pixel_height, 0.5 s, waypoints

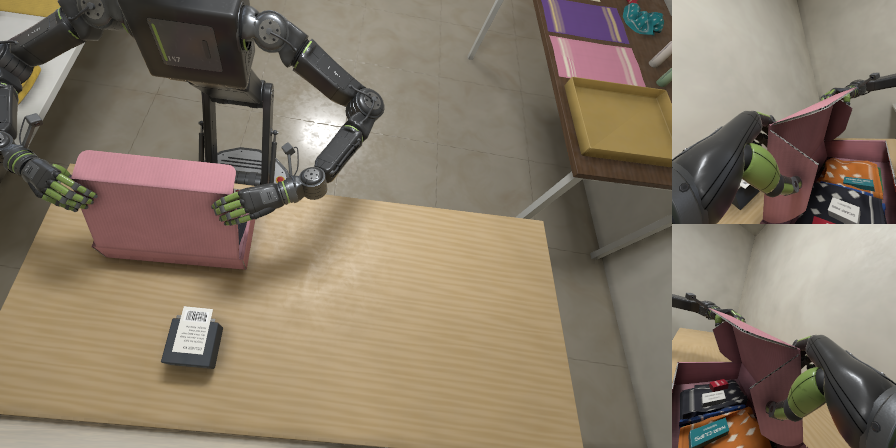R -531 854 459, 74 66 -14, 47 -65 -60, 66, tips 15 6 124, 21 87 125, 4 88 125, -12 88 121, -27 90 109. L -188 853 440, -76 65 -2, 54 65 53, 65, tips 14 -8 124, 21 -89 125, 4 -85 125, -13 -82 122, -28 -84 109. Base. Camera 1082, 9 90 42, 100 -10 0

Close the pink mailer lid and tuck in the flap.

R090191224498499500482t500507501i500496500m500498500r500495500l500495500 L229204225499500500498t501499500i500502500m500500500r500500500l500500500 B500500500
